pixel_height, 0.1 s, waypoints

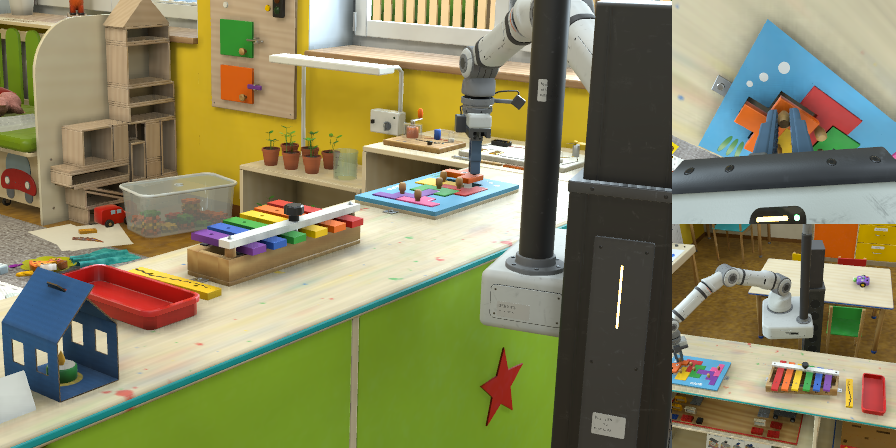R 305 506 2353, 0 100 -1, 2 -1 -100, 13. Base. Camera 562, 0 26 97, 100 -2 0

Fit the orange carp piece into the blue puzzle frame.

R473171045500500500487 B500500500
